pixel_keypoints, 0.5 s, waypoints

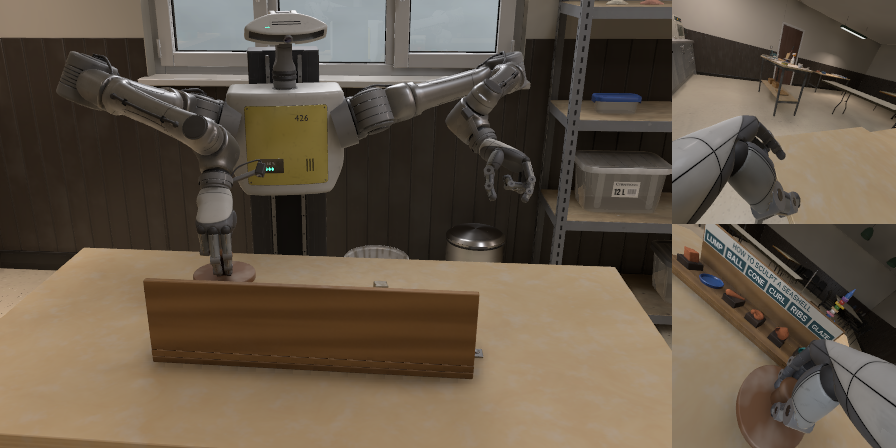R -215 79 1271, 1 94 34, 2 34 -94, 19, tips 16 33 134, 26 67 135, 7 69 135, -11 47 60. L 376 -63 1432, -16 90 -42, -97 -8 21, 32, tips 13 -17 134, 16 -85 135, 7 -47 80, -11 -43 71. Base. Camera 601, -1 -93 -36

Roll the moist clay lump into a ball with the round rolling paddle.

R448475485450560481452567492t504533486i497484494m499483492r500499500 L673386500656454500684457499t500501500m500500500r500500499
